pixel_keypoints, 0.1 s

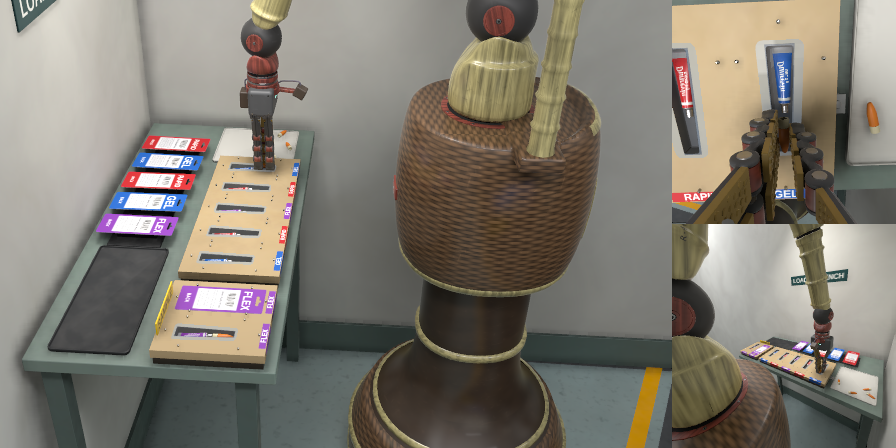R -156 -141 1714, -2 84 54, 5 -54 84, 9. Camera 871, 3 -84 -54

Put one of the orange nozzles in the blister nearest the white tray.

R427328500427409496429396504
